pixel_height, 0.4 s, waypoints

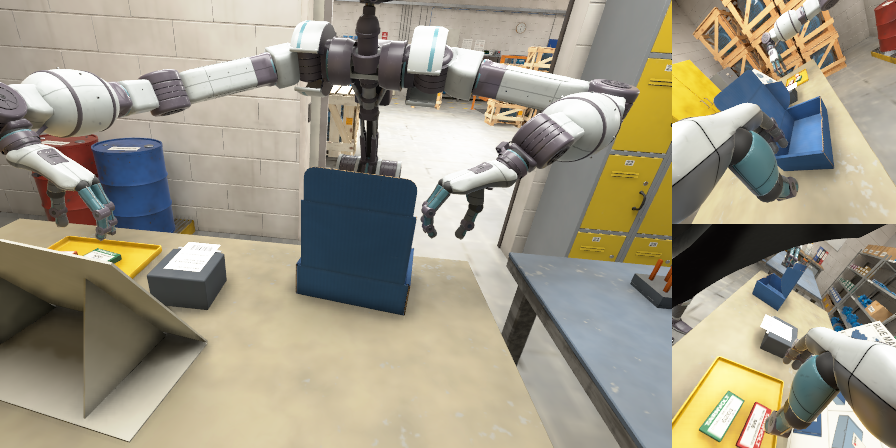R -510 358 670, 0 100 0, 96 0 -26, 95, tips 21 1 153, 30 116 155, 6 116 154. L 259 335 690, -18 98 -4, 96 19 19, 56, tips 21 -20 153, 30 -96 155, 6 -96 155. Base. Camera 498, 3 44 90, 100 -6 0

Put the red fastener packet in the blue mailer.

R083223141500500500501t500499500i500500500m500501500 L455228164500500500500t500500499i500499500m500500500 B507481500
